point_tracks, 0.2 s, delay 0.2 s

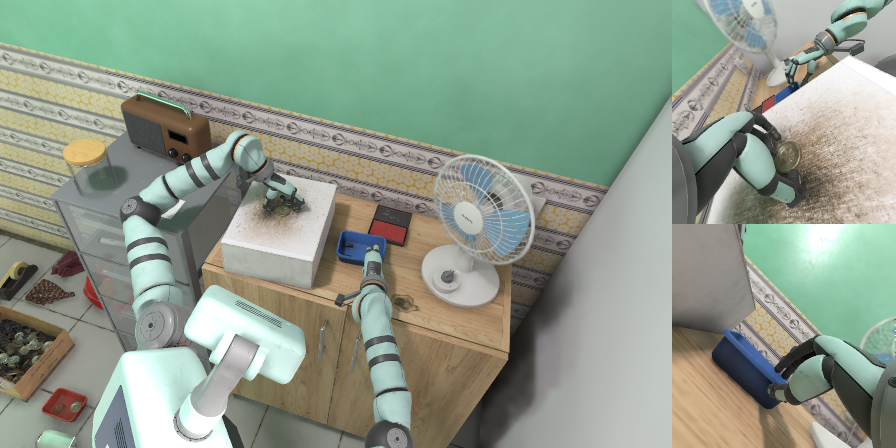R 90 94 1208, 3 -1 100, 15 -99 -1, 17, tips 12 25 105, 18 54 105, 4 54 105. L -138 -33 1207, -8 78 62, -99 -1 -11, 30, tips 12 -10 91, 13 -69 91, 5 -37 59. Camera 953, 8 -70 -70
0: (371.0, 263.1, 1.088)
1: (367.9, 265.6, 1.208)
2: (370.0, 251.9, 1.208)
3: (0.012, 0.025, 0.105)
4: (0.018, 0.054, 0.105)
5: (0.004, 0.054, 0.105)
10: (282.8, 171.9, 1.132)
11: (272.9, 210.5, 1.204)
12: (292.0, 210.8, 1.209)
13: (0.012, -0.010, 0.091)
14: (0.013, -0.069, 0.091)
15: (0.005, -0.037, 0.059)

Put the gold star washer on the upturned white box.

0: (371.2, 263.5, 1.079)
1: (368.0, 266.2, 1.199)
2: (370.2, 251.8, 1.199)
3: (0.012, 0.024, 0.105)
4: (0.018, 0.055, 0.105)
5: (0.004, 0.055, 0.105)
10: (283.2, 169.7, 1.128)
11: (273.1, 208.6, 1.199)
12: (292.6, 208.9, 1.205)
13: (0.013, -0.010, 0.091)
15: (0.005, -0.037, 0.062)
